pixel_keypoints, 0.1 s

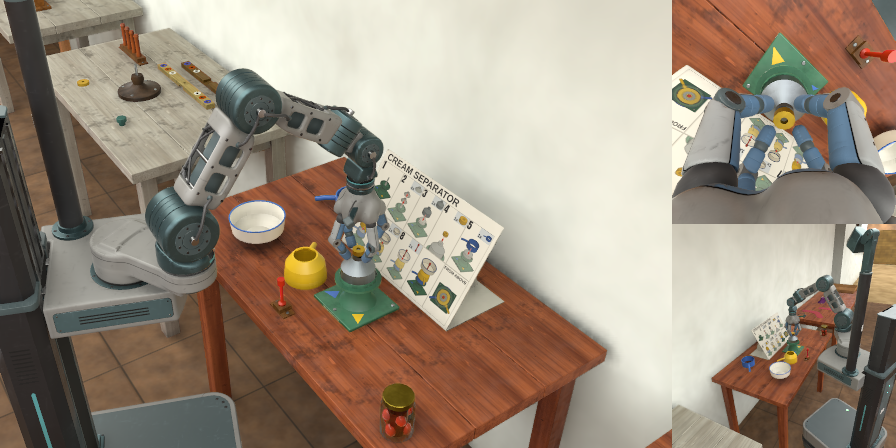R 51 54 1758, 0 82 57, -50 -50 71, 42, tips 0 -30 158, 31 0 157, 0 30 158, -30 0 157. Base. Camera 1216, 0 -82 -58

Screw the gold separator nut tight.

R523468499532542505512529494t500500500i499500499m500500500r500500500
